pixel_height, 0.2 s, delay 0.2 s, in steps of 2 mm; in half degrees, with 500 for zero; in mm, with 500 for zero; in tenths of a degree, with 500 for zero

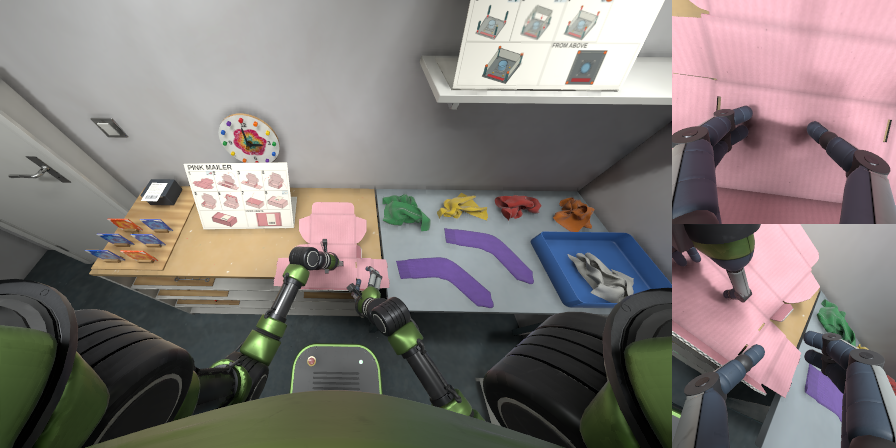R 102 767 284, 3 52 85, 62 -68 39, 43, tips 0 -30 145, 12 30 146, -12 30 146. L -39 867 373, -4 95 30, 100 4 3, 62, tips 0 34 144, 12 -42 147, -12 -47 145. Base. Camera 1687, 0 83 55, 100 0 0

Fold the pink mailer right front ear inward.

R375288449473525519501t500499500i500500500m500500500 L326266404499501500506t500508501i500500500m500505501 B500500500
